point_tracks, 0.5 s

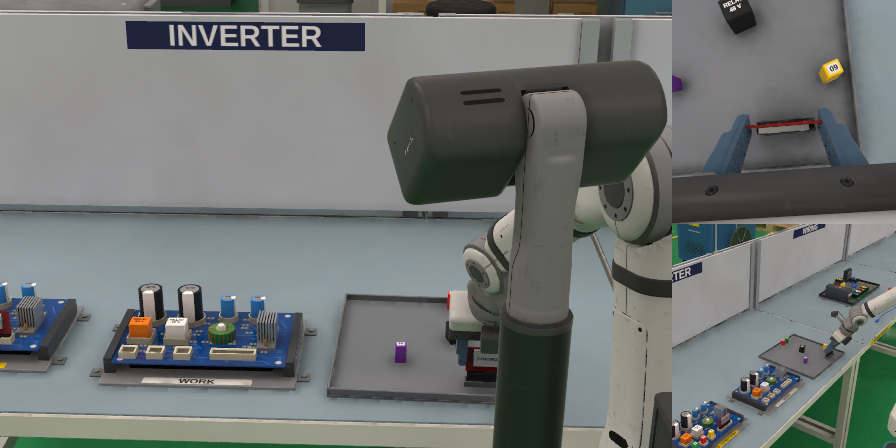R 205 177 1477, 5 62 79, 100 3 -9, 59. Camera 1578, 0 -92 -38
0: (493.8, 305.2, 1.383)
1: (458.3, 353.8, 1.481)
2: (517.4, 356.5, 1.474)

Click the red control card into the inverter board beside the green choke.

0: (440.4, 267.6, 1.371)
1: (411.9, 319.2, 1.468)
2: (463.7, 321.5, 1.462)
